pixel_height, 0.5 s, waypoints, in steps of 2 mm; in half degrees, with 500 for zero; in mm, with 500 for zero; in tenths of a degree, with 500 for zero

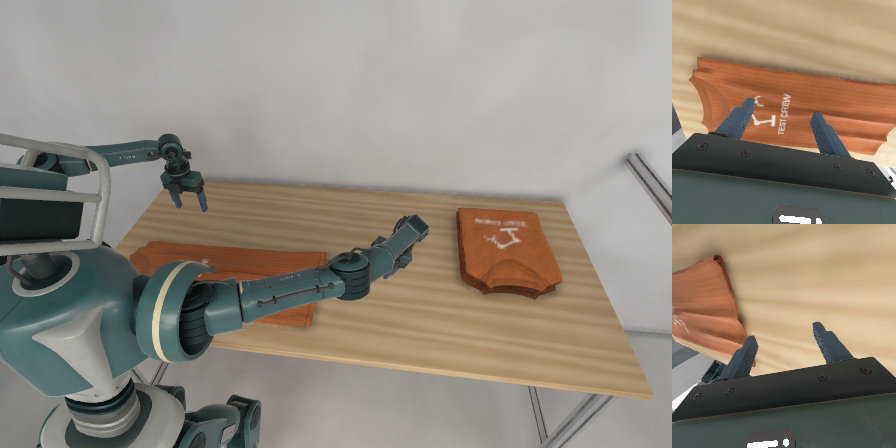R 84 873 761, -49 87 7, 87 49 -1, 77. L -484 739 932, 0 100 -1, 97 0 -22, 79. Base. Camera 1751, -2 67 74, 100 4 0

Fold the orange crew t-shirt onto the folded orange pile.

R375273436495510505503 L195205506500490500500 B500500500
